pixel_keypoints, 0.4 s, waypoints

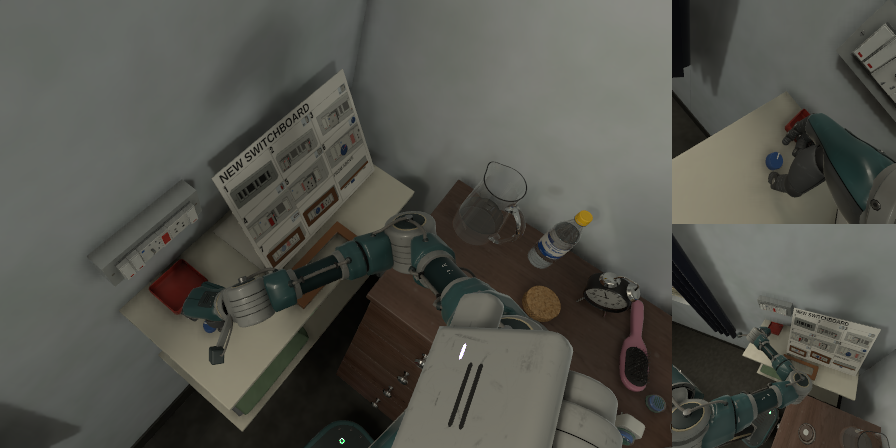R -273 209 979, -11 49 86, -94 -34 8, 30, tips 15 16 124, 15 78 125, 6 43 74, -10 40 66, -22 39 60. Base. Camera 1011, 11 -50 -86

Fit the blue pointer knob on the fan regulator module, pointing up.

R364620518381652517364643516t501509500i501489499m500501499r500500500l500500499
